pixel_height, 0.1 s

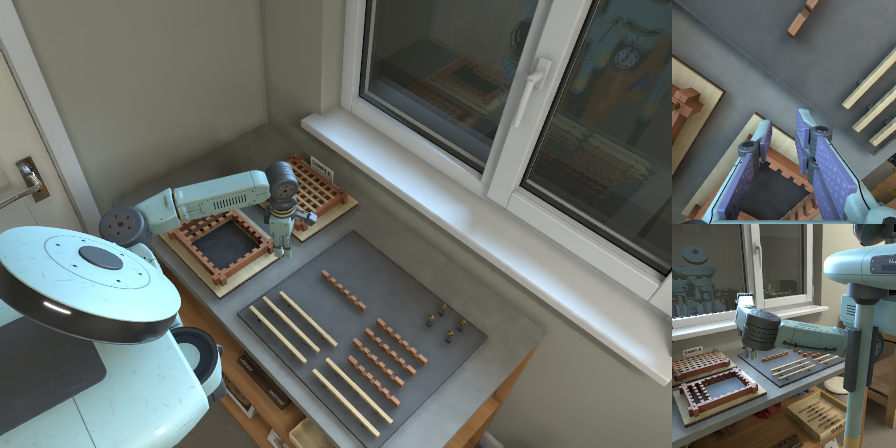R -94 1152 940, 0 100 1, -16 1 -99, 26. Base. Camera 1250, 3 75 66, 100 -4 0

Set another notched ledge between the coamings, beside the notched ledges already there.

R298252097499519499500 B500500500
